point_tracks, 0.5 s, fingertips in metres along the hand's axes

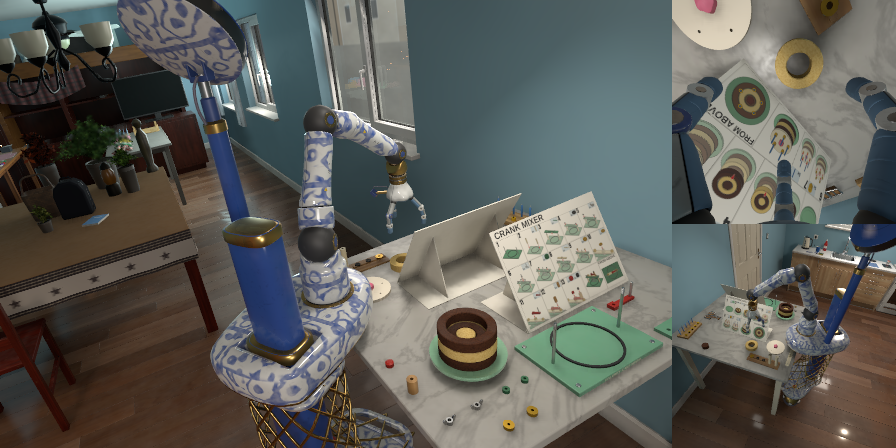R 235 -9 1561, 16 90 41, 68 -40 62, 128, tips 0 -72 147, 62 36 146, -62 36 146. Base. Camera 876, -16 -90 -41
0: (398.2, 188.9, 1.511)
1: (388.9, 229.0, 1.515)
2: (413.4, 212.3, 1.606)
3 thumb: (0.000, -0.072, 0.147)
4 index: (0.062, 0.036, 0.146)
5 middle: (-0.062, 0.036, 0.146)
base: (0.000, 0.000, 0.000)

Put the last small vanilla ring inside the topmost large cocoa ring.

0: (397.9, 213.9, 1.589)
1: (388.0, 251.6, 1.597)
2: (413.2, 234.7, 1.682)
4 index: (0.063, 0.036, 0.147)
5 middle: (-0.063, 0.036, 0.147)
